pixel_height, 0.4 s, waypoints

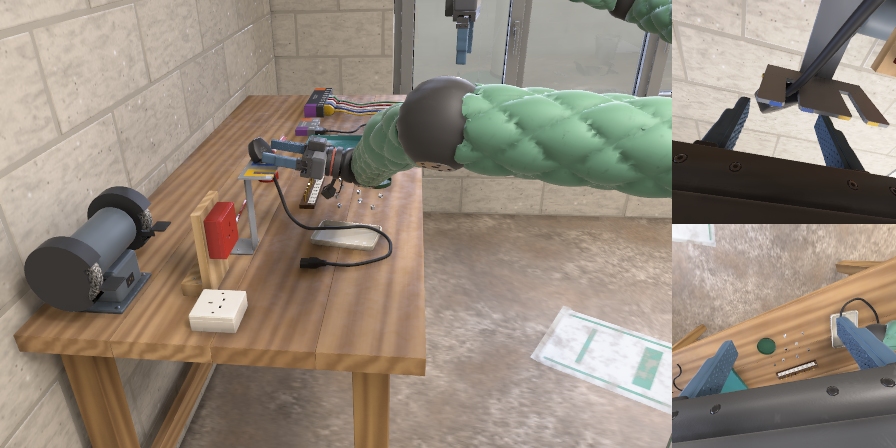R 274 253 1263, 0 100 0, -30 0 -95, 110. L -153 421 1138, -98 -17 12, -12 0 -99, 72. Camera 647, -2 47 88, 100 4 0

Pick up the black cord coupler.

R464052394 L301146236500500500500
